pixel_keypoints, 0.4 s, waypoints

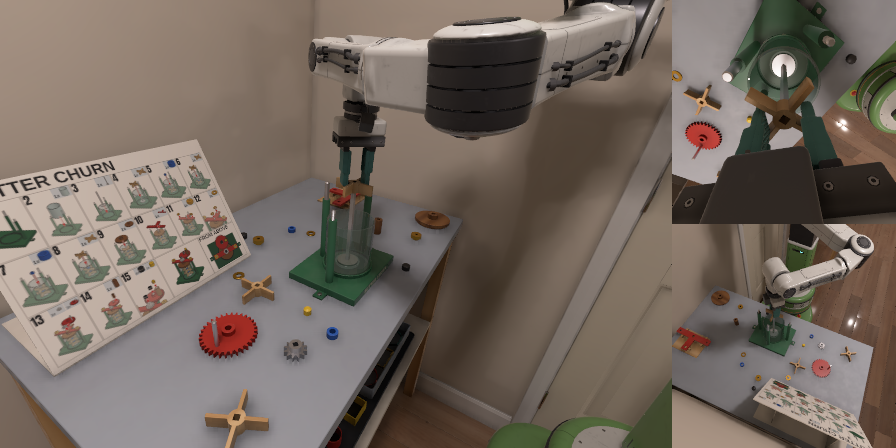R 39 -94 705, -6 89 46, 97 -6 24, 35. Base. Camera 472, 6 -88 -46

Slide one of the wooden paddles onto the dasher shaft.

R522357512512443517521443505 B500500500
